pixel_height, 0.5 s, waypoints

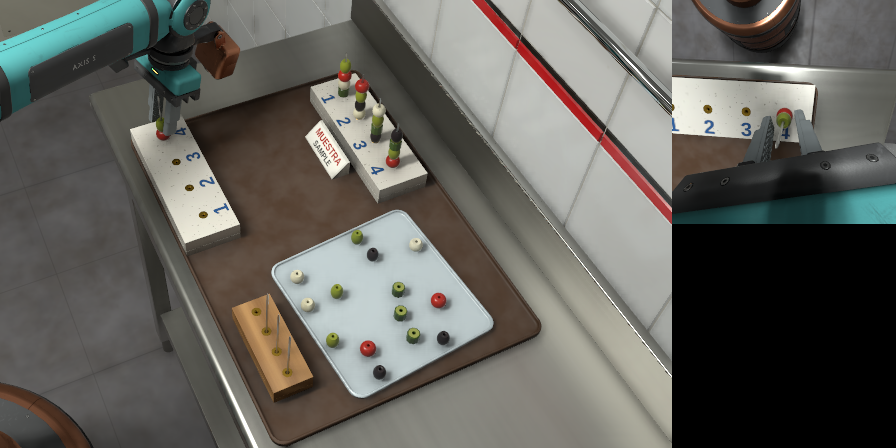R -227 1054 1014, -16 98 -14, -67 0 74, 29. Camera 1132, 4 79 61, 100 -5 0

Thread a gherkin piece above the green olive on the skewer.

R203110112500500500500
